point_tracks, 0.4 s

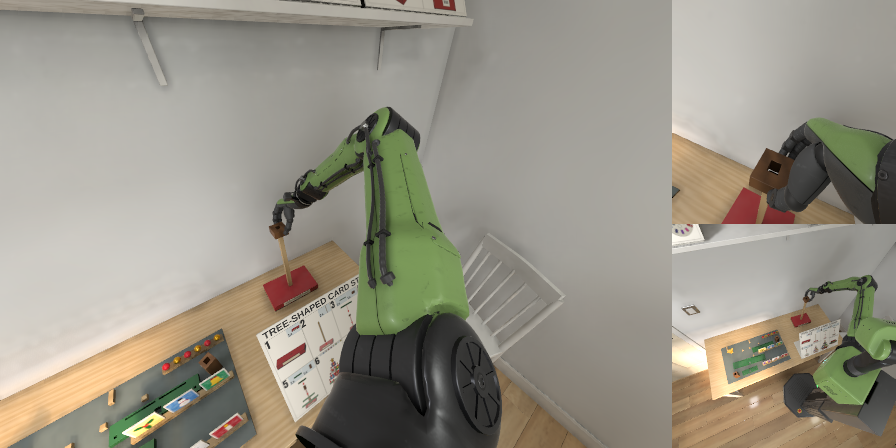R -186 10 775, -27 87 41, -60 -49 63, 45, tips 16 16 124, 24 76 125, 6 76 126, -11 43 56. Base. Head -60 39. Camera 837, 0 -78 -63
0: (287.5, 193.8, 0.725)
1: (285.4, 230.6, 0.755)
2: (277.0, 221.3, 0.795)
3: (0.016, 0.016, 0.124)
4: (0.024, 0.076, 0.125)
5: (0.006, 0.076, 0.126)
6: (-0.011, 0.043, 0.056)
base: (0.000, 0.000, 0.000)
head: (-1.053, 0.677)

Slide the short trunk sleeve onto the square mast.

0: (287.8, 198.1, 0.729)
1: (284.7, 233.1, 0.766)
2: (279.0, 225.5, 0.799)
3: (0.016, 0.038, 0.120)
4: (0.023, 0.065, 0.123)
5: (0.006, 0.066, 0.123)
head: (-1.051, 0.677)
